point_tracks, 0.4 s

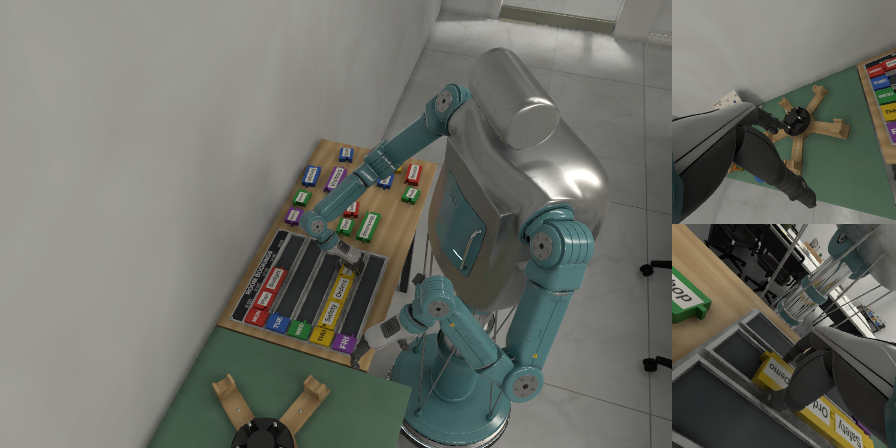R 40 145 1775, 1 67 74, 94 24 -24, 31, tips 16 15 124, 16 78 126, 7 45 62. L 99 287 1251, 2 66 75, 96 -22 18, 96, tips 15 12 123, 21 -106 124, 4 -106 125. Base. Camera 1450, -2 -66 -75
0: (347.8, 244.6, 1.686)
1: (340.0, 267.0, 1.781)
2: (355.4, 271.3, 1.769)
3: (0.016, 0.015, 0.124)
4: (0.016, 0.078, 0.126)
5: (0.007, 0.045, 0.062)
10: (382.1, 324.0, 1.161)
11: (404.1, 345.9, 1.261)
12: (354.7, 359.8, 1.240)
13: (0.015, 0.012, 0.123)
14: (0.021, -0.106, 0.124)
15: (0.004, -0.106, 0.125)
base: (0.000, 0.000, 0.000)

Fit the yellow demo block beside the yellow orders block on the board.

0: (347.8, 244.7, 1.686)
1: (339.2, 266.8, 1.782)
2: (356.2, 271.5, 1.769)
3: (0.016, 0.012, 0.124)
4: (0.016, 0.082, 0.125)
10: (382.1, 324.0, 1.161)
11: (404.1, 345.9, 1.261)
12: (354.6, 359.8, 1.240)
base: (0.000, 0.000, 0.001)
